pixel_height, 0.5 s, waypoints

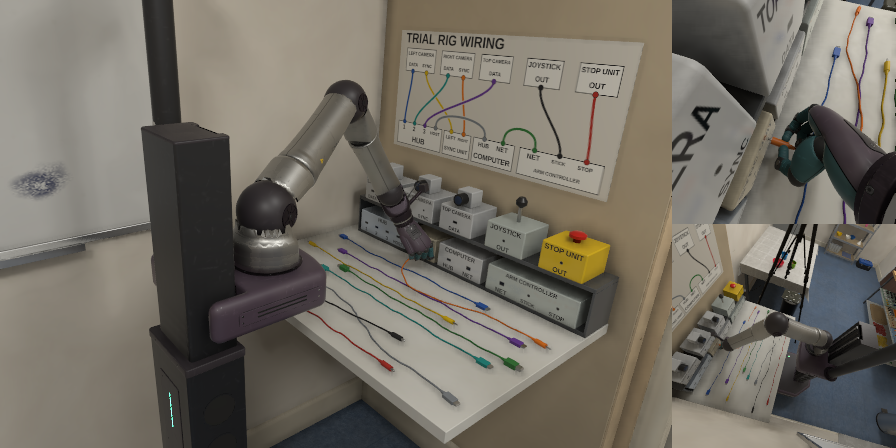R 277 647 1431, 16 82 55, 59 37 -72, 0, tips 17 36 106, 19 56 108, 6 45 63, -10 44 55, -22 42 50. Base. Camera 683, 1 36 93, 100 -4 0

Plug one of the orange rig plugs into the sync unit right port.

R422253038475500478500t504523485i505478483m500500500r500500500l500500500 B500500500
